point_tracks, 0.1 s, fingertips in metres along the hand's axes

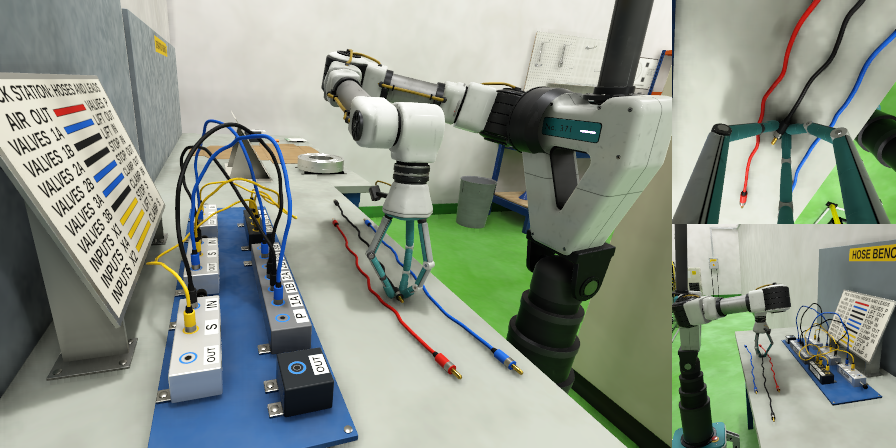R 116 124 673, -4 96 26, 99 0 16, 8, tips 0 -14 199, 5 7 197, -4 7 197. Base. Camera 354, 6 -94 -35
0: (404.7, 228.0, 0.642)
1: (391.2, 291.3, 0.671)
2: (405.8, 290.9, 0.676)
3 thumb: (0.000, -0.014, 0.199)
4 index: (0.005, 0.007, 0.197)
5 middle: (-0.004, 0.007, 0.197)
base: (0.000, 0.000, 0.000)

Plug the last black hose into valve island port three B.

0: (399.4, 224.4, 0.670)
1: (393.4, 290.1, 0.673)
2: (403.9, 289.7, 0.676)
3 thumb: (0.000, 0.002, 0.193)
4 index: (-0.007, -0.004, 0.191)
5 middle: (0.008, -0.004, 0.191)
